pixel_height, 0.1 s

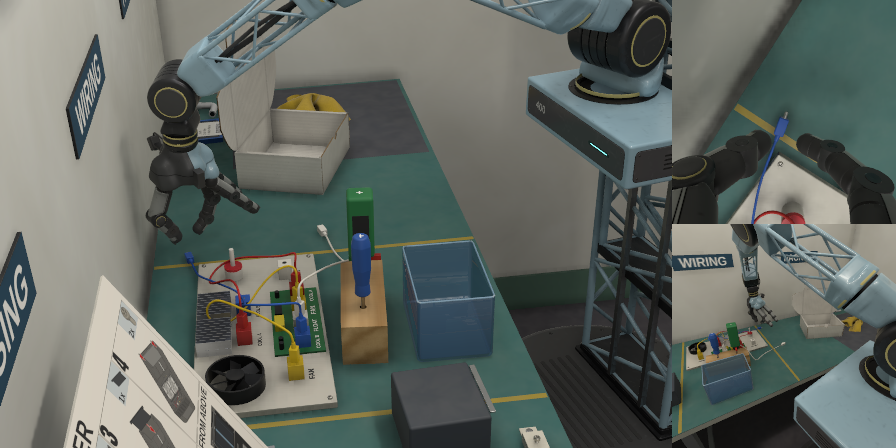R -311 821 1472, -8 99 11, 79 0 61, 24, tips 0 -25 176, 30 124 157, 0 23 178, -30 125 157. Base. Camera 893, -2 49 87, 100 5 0

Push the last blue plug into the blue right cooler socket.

R185227071500499501499t500500500i500500500m500500500r500500500 B500500500
